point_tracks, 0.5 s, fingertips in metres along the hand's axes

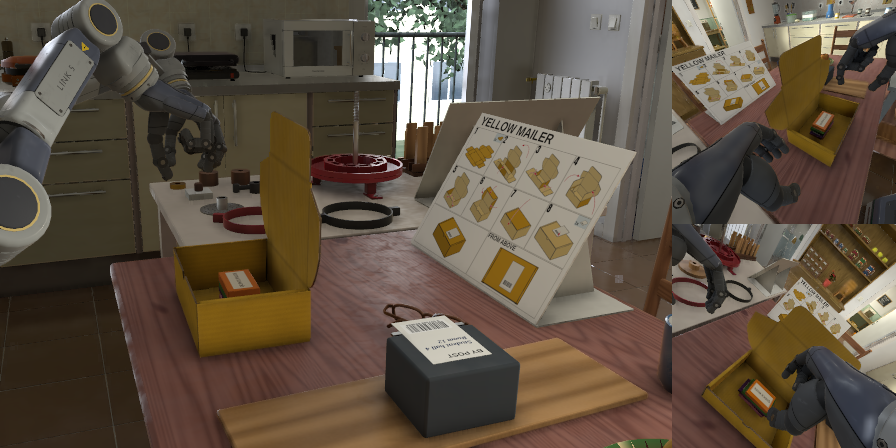R -219 -84 1049, 6 94 33, 86 -22 46, 30, tips 15 16 124, 16 78 126, 6 43 74, -10 40 66, -21 39 60. L -266 -114 1275, -15 98 -16, -97 -11 22, 46, tips 15 -16 124, 21 -77 125, 4 -77 125, -13 -78 122, -28 -80 110. Base. Camera 1219, 1 -96 -30
0: (176.2, 84.4, 1.009)
1: (170.5, 169.1, 1.037)
2: (203.0, 163.0, 1.060)
3 thumb: (0.015, 0.016, 0.124)
4 index: (0.016, 0.078, 0.126)
5 middle: (0.006, 0.043, 0.074)
6 ring: (-0.010, 0.040, 0.066)
7 little: (-0.021, 0.039, 0.060)
10: (198.9, 96.7, 1.294)
11: (170.2, 158.2, 1.282)
12: (203.8, 161.5, 1.268)
13 thumb: (0.015, -0.016, 0.124)
14 index: (0.021, -0.077, 0.125)
15 middle: (0.004, -0.077, 0.125)
16 ring: (-0.013, -0.078, 0.122)
17 little: (-0.028, -0.080, 0.110)
base: (0.000, 0.000, 0.000)

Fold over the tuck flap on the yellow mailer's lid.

0: (219.1, 45.6, 1.019)
1: (215.5, 130.6, 1.050)
2: (245.0, 123.8, 1.075)
4 index: (0.015, 0.079, 0.126)
5 middle: (0.006, 0.044, 0.074)
7 little: (-0.021, 0.040, 0.059)
10: (219.7, 95.4, 1.323)
11: (194.7, 149.5, 1.270)
12: (230.6, 150.7, 1.270)
13 thumb: (0.015, -0.017, 0.124)
16 ring: (-0.013, -0.077, 0.122)
17 little: (-0.028, -0.079, 0.109)
